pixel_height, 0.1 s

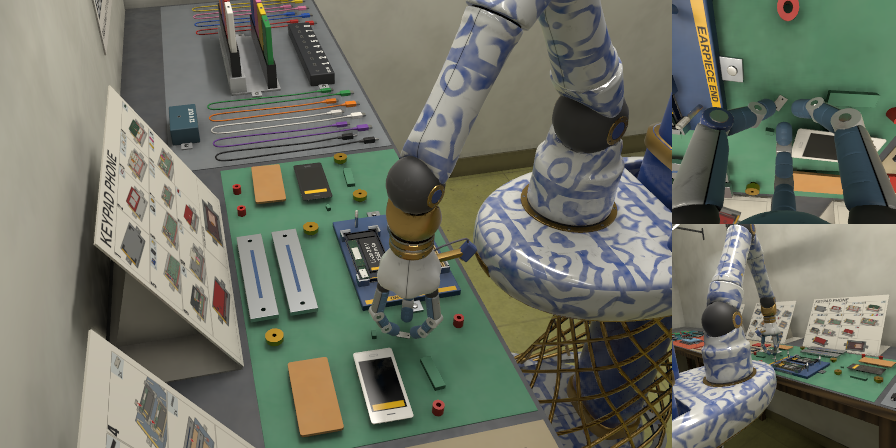R 97 736 700, 1 100 0, -18 0 -98, 20, tips 0 -18 147, 15 9 147, -15 9 147. Base. Camera 768, -1 62 79, 100 1 0

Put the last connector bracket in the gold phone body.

R404327022500507500501t500500500i500500500m500500500 B500500500
